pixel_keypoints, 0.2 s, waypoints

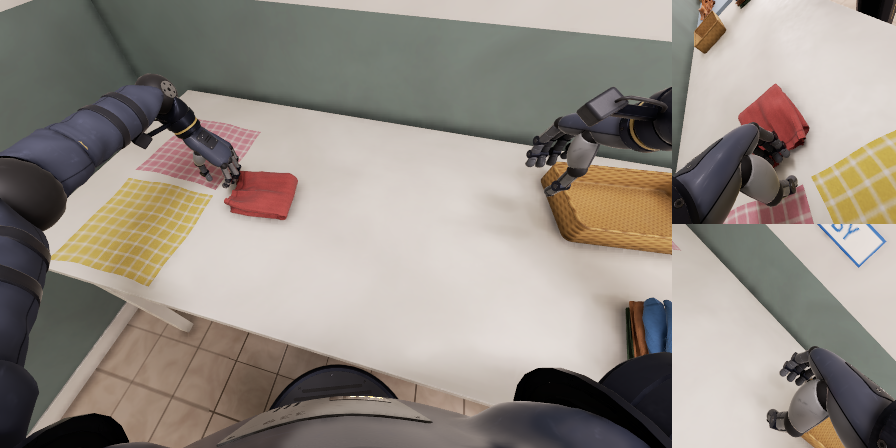R 344 -83 445, 0 57 82, 4 -82 57, 51, tips 15 14 124, 21 79 125, 4 79 125, -12 80 121, -28 82 109. L -309 -115 696, -25 51 82, -95 -30 -11, 27, tips 15 -27 124, 21 -69 125, 4 -69 125, -13 -70 121, -27 -72 109. Base. Head -5 55. Camera 559, 0 -57 -82

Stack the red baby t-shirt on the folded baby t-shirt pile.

R764323500715449497697401503m500500500l500500500 L375373480373422483389430482t500503500i501500500m500499501r500500500l500500500 B500500501 E500500
